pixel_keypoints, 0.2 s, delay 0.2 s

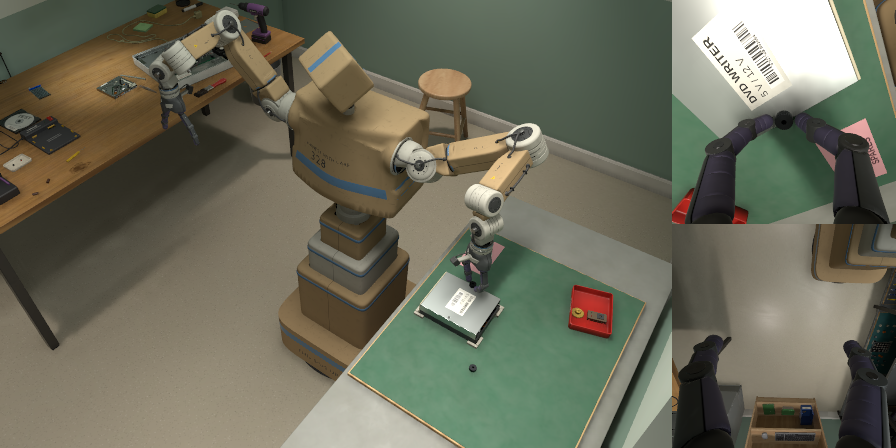R -503 -293 1900, 2 71 70, 80 41 -44, 126, tips 0 -74 146, 0 74 147. L 392 168 1680, 2 71 71, -39 -64 66, 23, tips 0 20 146, 0 -20 147. Base. Camera 1386, -2 -71 -70

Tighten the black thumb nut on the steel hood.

L641544500634581496636590504t500493498i500509497 B500500500
